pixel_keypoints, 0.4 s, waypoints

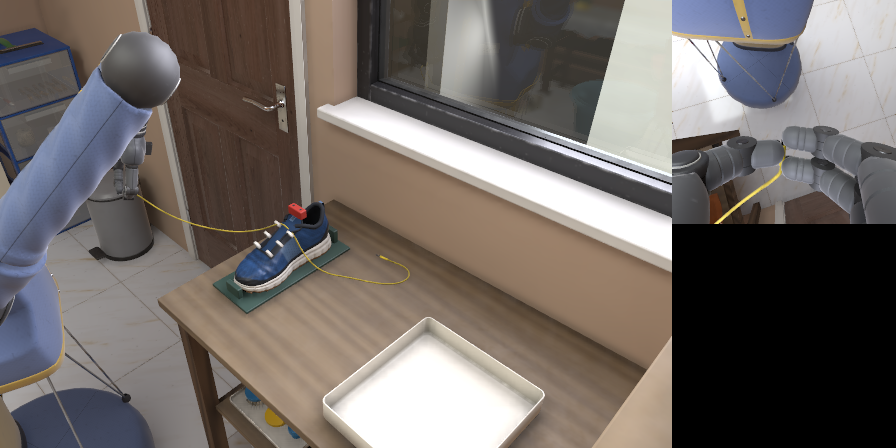R -552 -79 1520, -28 83 48, -41 -55 72, 0, tips 0 -12 158, 15 8 160, -15 9 160. Base. Camera 961, -2 -81 -59

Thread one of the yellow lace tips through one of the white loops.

R303426473304491476301485474t500512492i500493496m500491495 B500500500
